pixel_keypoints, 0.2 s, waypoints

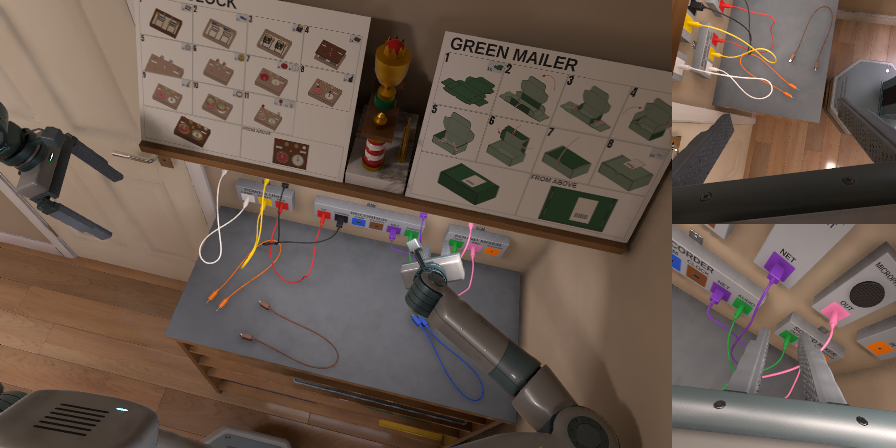R 248 60 1151, 27 -30 91, 92 -21 -34, 35. L -452 -40 936, 39 45 80, 8 85 -52, 128. Base. Camera 1285, 4 -52 -85

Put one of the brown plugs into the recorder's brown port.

R575584499563558499581550507 L222420500267518499280423502 B500500500
